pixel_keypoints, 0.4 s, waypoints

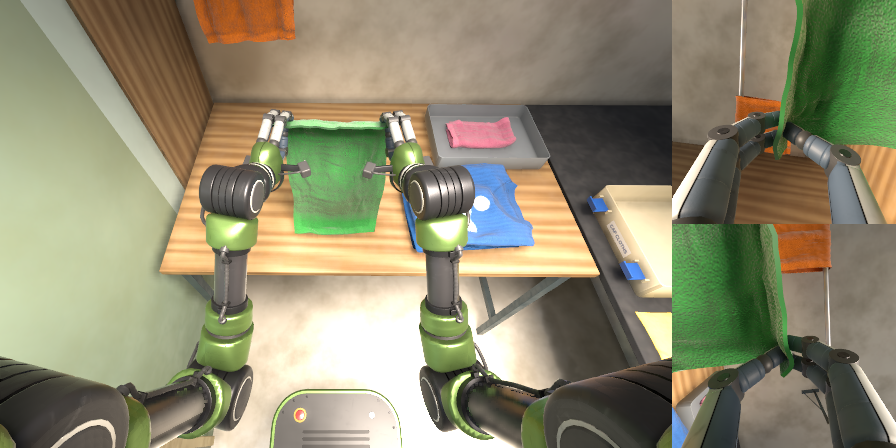R 106 -201 646, -21 -85 48, 1 -49 -87, 0, tips 0 -5 142, 12 8 144, -12 7 145. L -103 -203 646, 21 -85 48, 2 49 87, 0, tips 0 5 141, 12 -8 144, -12 -8 144. Base. Head 0 57. Camera 860, 0 -54 -84

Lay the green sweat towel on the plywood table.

R555397712541360717542349726t500514493i500487494m500487494 L445396711459359717459348725t500487493i500512495m500511495 B500500500
